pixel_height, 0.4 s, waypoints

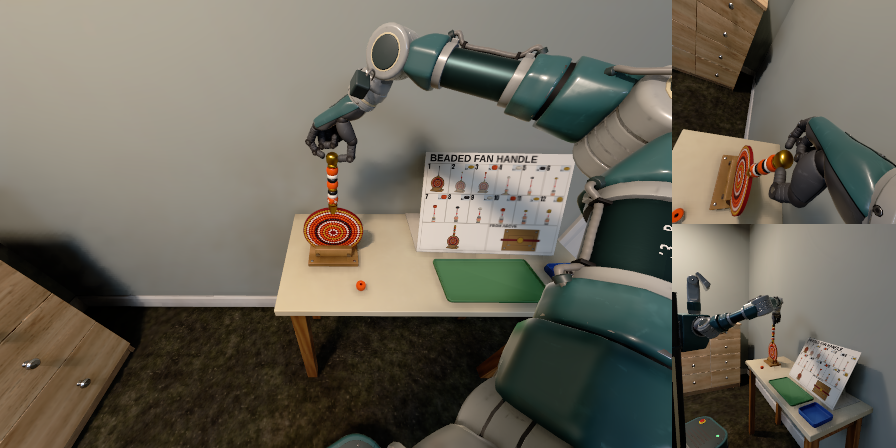R -10 238 472, 0 100 -1, -91 0 42, 18, tips 18 24 106, 17 70 108, 6 44 67, -10 42 58, -22 41 54. Base. Head -25 42. Camera 554, 0 67 74, 100 0 0

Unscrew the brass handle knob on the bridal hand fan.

R331160317500591500499t499500500i500500500m500500506r500497506l500500504 B500500500 E501500
